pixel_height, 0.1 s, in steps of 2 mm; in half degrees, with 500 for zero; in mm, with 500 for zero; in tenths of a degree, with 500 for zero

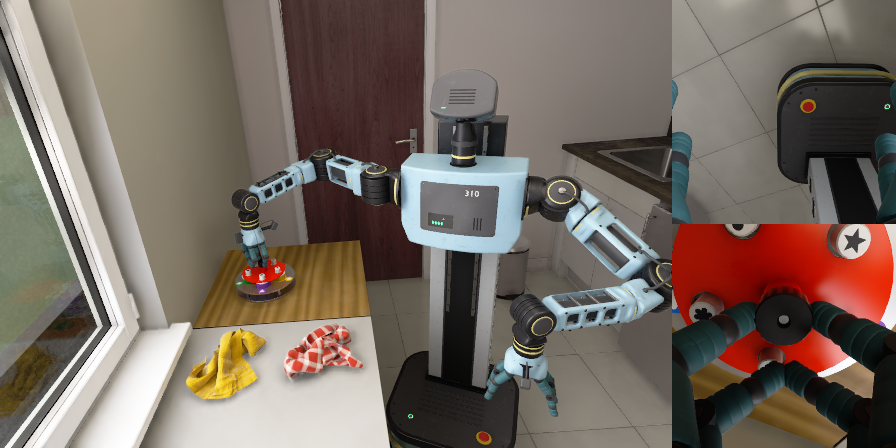R -314 682 1210, 1 100 0, 53 -1 -85, 22, tips 19 -19 130, 19 19 131, -19 5 125, -19 -5 125. L 354 774 693, 0 100 0, -91 0 41, 112, tips 19 66 131, 19 -66 131, -19 -66 131, -19 66 131. Base. Camera 1493, -3 42 91, 100 8 0

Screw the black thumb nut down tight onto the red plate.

R256261404500576501485t499530485i500458472m500476483r500524483 L520395359500500500500 B500500500
